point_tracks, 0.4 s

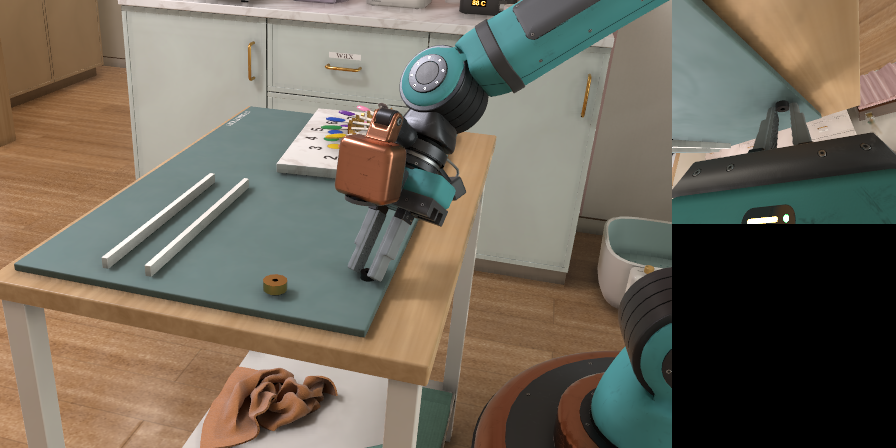R 37 48 831, -40 91 -8, 78 29 -56, 17. Camera 1138, 4 -91 -42
0: (408.4, 169.7, 0.841)
1: (354.1, 259.3, 0.842)
2: (380.3, 269.9, 0.821)

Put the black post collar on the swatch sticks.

0: (408.9, 169.8, 0.841)
1: (356.1, 260.2, 0.840)
2: (378.9, 269.4, 0.822)
